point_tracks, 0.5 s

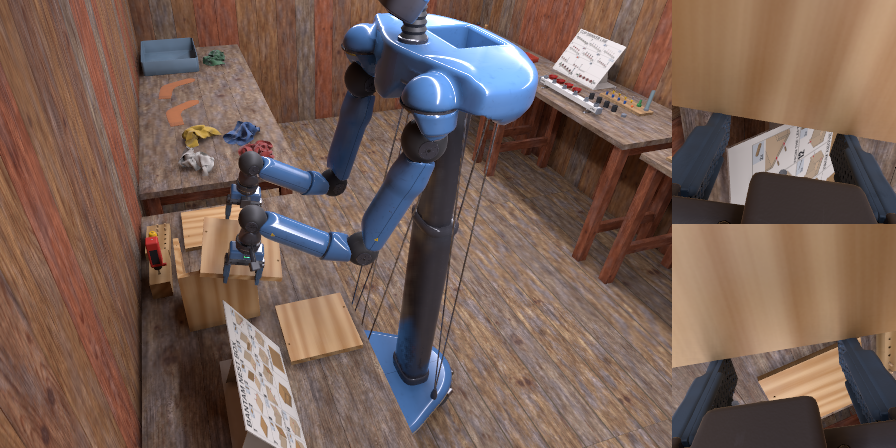R -316 -20 1669, -25 74 62, -96 -9 -27, 80. L -277 159 1461, -24 77 58, 96 9 28, 80. Base. Camera 1300, 2 -80 -60
0: (245.2, 188.8, 1.595)
1: (255.4, 218.3, 1.683)
2: (225.1, 215.5, 1.656)
10: (246.1, 246.6, 1.391)
11: (257.4, 278.4, 1.475)
12: (223.0, 276.2, 1.447)
base: (0.000, 0.000, 0.000)

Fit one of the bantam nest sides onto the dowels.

0: (209.7, 183.7, 1.630)
1: (227.3, 211.8, 1.715)
2: (197.2, 215.1, 1.688)
10: (217.9, 232.4, 1.432)
11: (237.4, 261.5, 1.517)
12: (203.7, 266.2, 1.490)
